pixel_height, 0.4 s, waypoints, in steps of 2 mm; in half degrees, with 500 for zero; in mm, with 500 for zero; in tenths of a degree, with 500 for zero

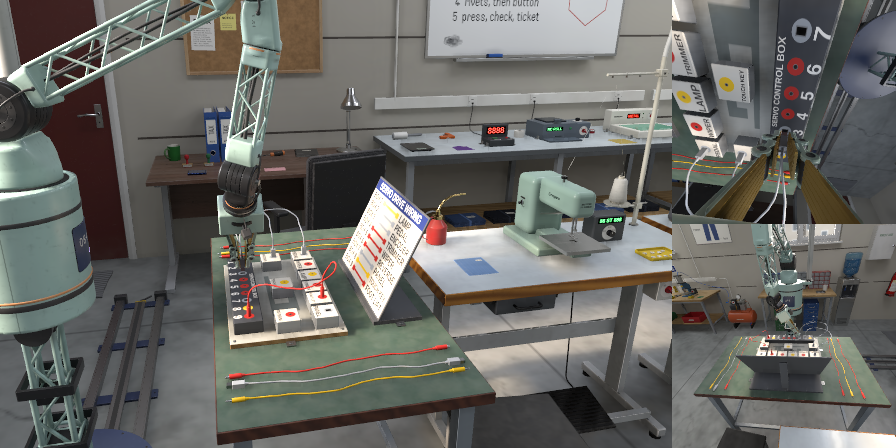R -278 653 1523, -10 87 48, -98 0 -21, 14. Base. Camera 1556, 0 34 94, 100 0 0

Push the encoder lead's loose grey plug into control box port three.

R241260448500499500494 B500500500
